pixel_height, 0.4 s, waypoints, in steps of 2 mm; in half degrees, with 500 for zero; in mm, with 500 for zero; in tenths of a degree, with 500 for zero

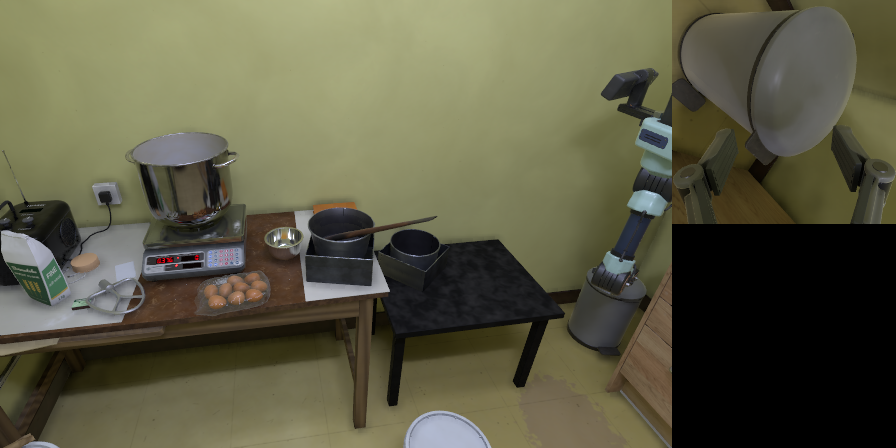R 1269 1197 1452, 41 73 54, 35 -68 65, 80. Base. Camera 1634, 0 52 86, 100 0 0

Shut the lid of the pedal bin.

R621270257500499499516
